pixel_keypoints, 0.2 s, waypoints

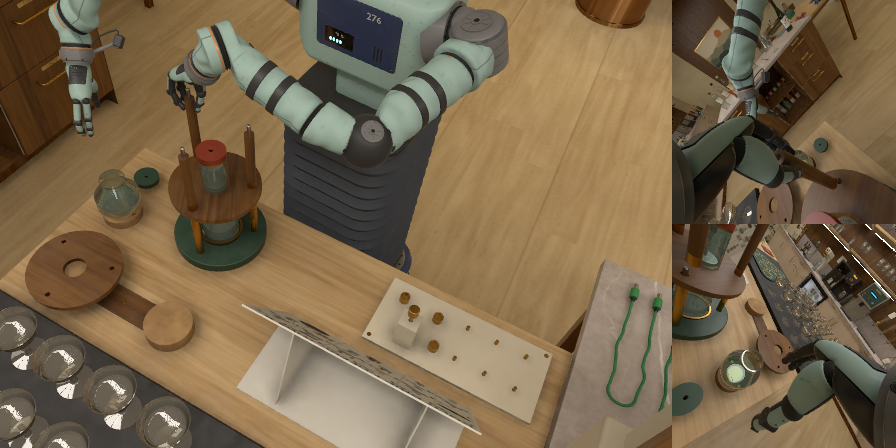R -517 -227 1241, -8 61 79, 3 79 -61, 75, tips 13 -4 104, 18 83 106, 3 83 105. L -284 -234 1142, -7 61 79, 88 41 -24, 13, tips 13 -24 105, 17 -50 106, 3 -50 105. Base. Camera 1115, 8 -61 -79

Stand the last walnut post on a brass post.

R242271500262316502252365499t500500500m500500500 L348244500360324501351319499t500490497i500505498m501504498 B500500500
